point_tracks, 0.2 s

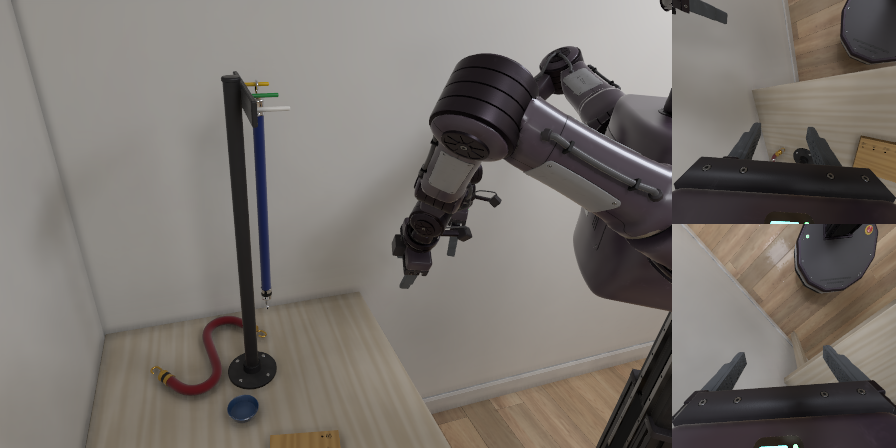R 329 48 1271, -3 88 48, -31 45 -84, 110. L 150 99 997, -12 56 82, -1 83 -56, 65. Base. Camera 902, 3 -88 -48
0: (459.4, 201.6, 1.214)
1: (454.3, 229.6, 1.326)
2: (450.2, 251.7, 1.217)
10: (417.6, 238.9, 0.899)
11: (404.5, 285.2, 0.974)
12: (401.6, 251.4, 1.021)
base: (0.000, 0.000, 0.000)

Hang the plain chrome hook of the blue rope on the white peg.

0: (459.1, 201.6, 1.214)
1: (454.1, 229.5, 1.326)
2: (449.9, 251.7, 1.217)
10: (410.9, 231.4, 0.887)
11: (397.0, 271.6, 0.977)
12: (390.5, 235.6, 1.011)
